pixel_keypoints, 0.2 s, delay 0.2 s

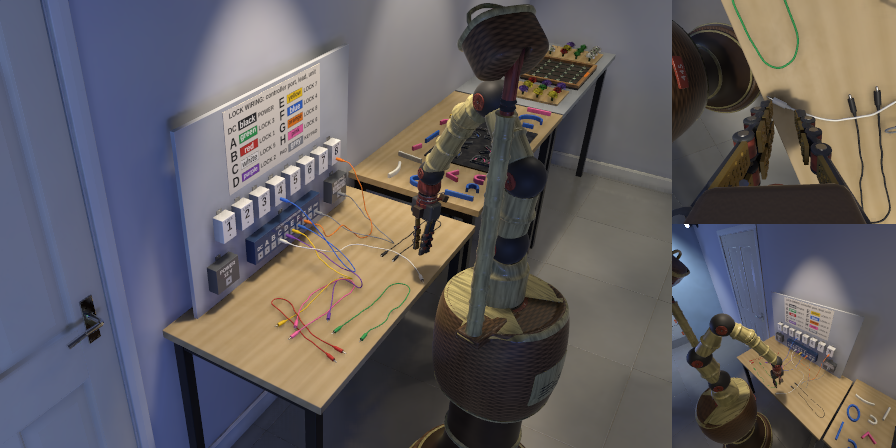R 288 75 2338, -6 87 49, -63 -42 65, 26. Base. Camera 1453, 1 -84 -54

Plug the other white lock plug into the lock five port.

R587489506591537509577533501
